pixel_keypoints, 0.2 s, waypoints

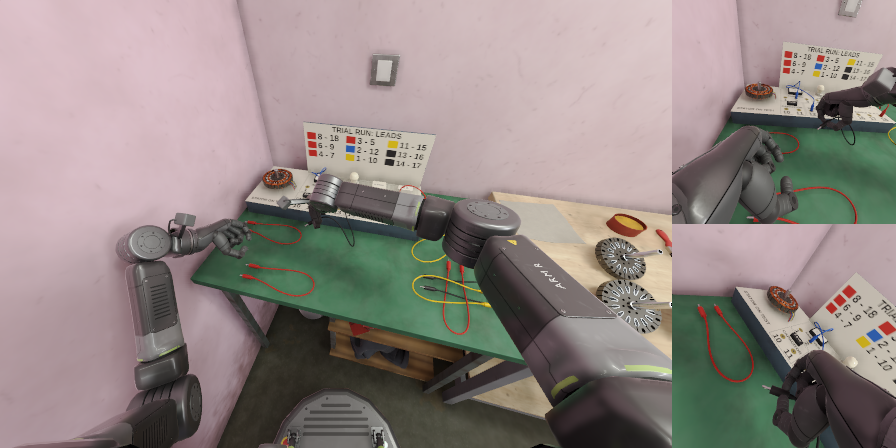R -67 -4 719, -4 70 71, -25 -70 67, 0, tips 18 36 106, 19 57 108, 6 45 63, -10 41 57, -22 42 51. L -232 58 605, 67 51 54, 4 71 -71, 11, tips 17 -28 106, 17 -66 107, 6 -43 75, -10 -40 66, -21 -39 60. Base. Head 0 45. Camera 1458, 0 -70 -71

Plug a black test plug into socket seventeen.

R489447487497491500496487491t501509496i502492496m500500500r500502499l500500500 L370497500412536505415526495t500500500i500500500m499500500r500500500l501500500 B500500500 E500500
